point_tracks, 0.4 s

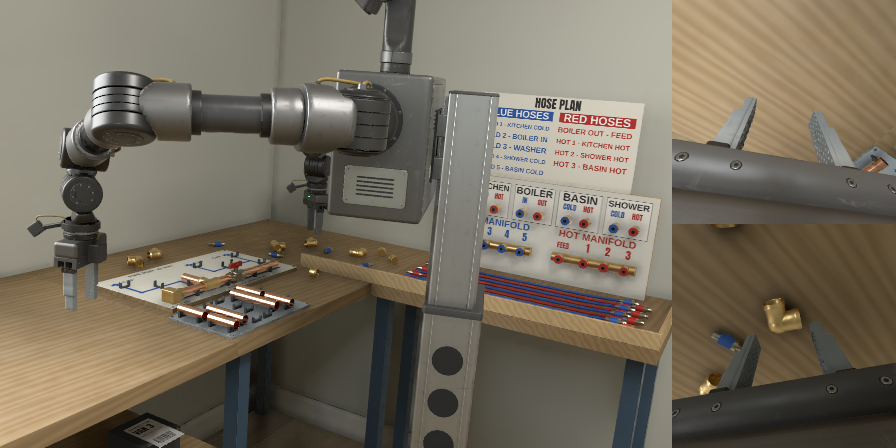R -71 15 2310, -7 98 21, -41 -22 89, 57. L -489 142 1352, -7 98 21, 19 -19 96, 60. Base. Camera 542, 7 -98 -20
0: (315.6, 191.4, 2.285)
1: (317.9, 230.1, 2.276)
2: (308.9, 224.9, 2.344)
10: (80.2, 236.4, 1.328)
11: (91.3, 291.2, 1.391)
12: (68.8, 303.4, 1.314)
base: (0.000, 0.000, 0.000)

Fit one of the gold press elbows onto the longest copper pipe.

0: (314.6, 197.7, 2.289)
1: (316.9, 236.4, 2.280)
2: (308.0, 231.0, 2.348)
10: (80.0, 236.5, 1.328)
11: (91.2, 291.4, 1.391)
12: (68.6, 303.5, 1.314)
